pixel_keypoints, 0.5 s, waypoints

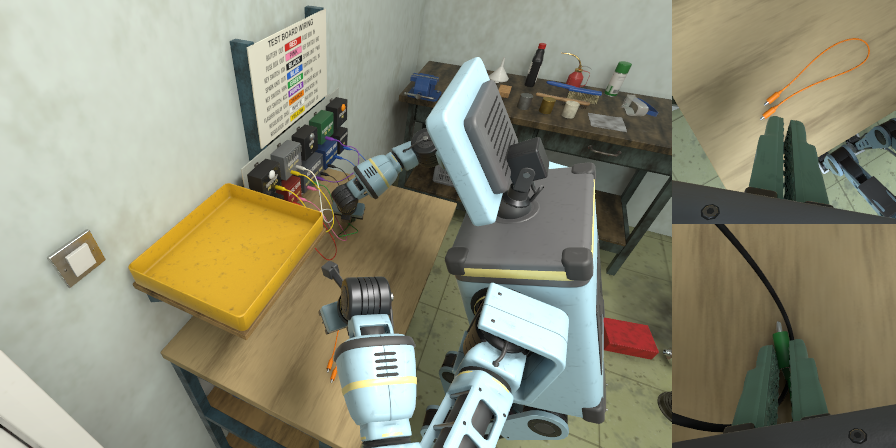R 57 -24 1478, 14 29 95, 96 18 -20, 10. L 11 205 831, -18 40 90, 92 -25 30, 4. Base. Camera 981, 1 -75 -66

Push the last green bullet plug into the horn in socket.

R518465478518481479523482481 L517625500510639501498646499 B500500500
